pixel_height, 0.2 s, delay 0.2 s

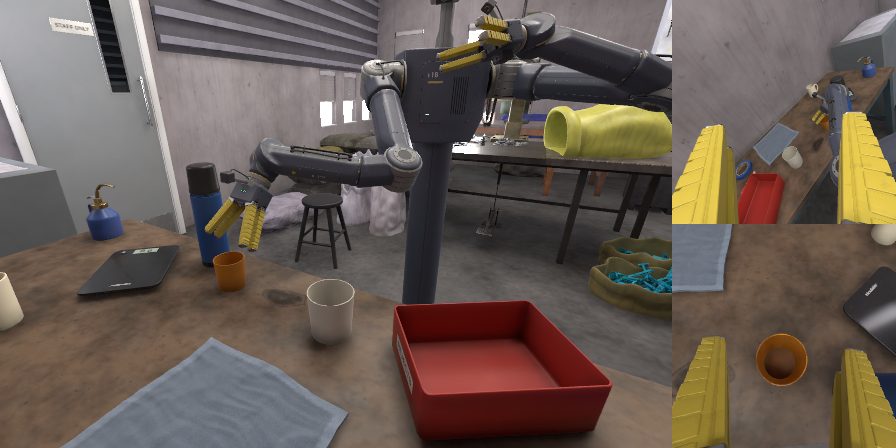R -268 326 706, -40 75 -52, -79 0 61, 110. L 277 -99 826, -92 14 -37, -30 36 88, 110. Camera 444, -1 37 93, 100 2 0

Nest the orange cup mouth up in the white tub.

R227242116500500501491 L456047543500500500501
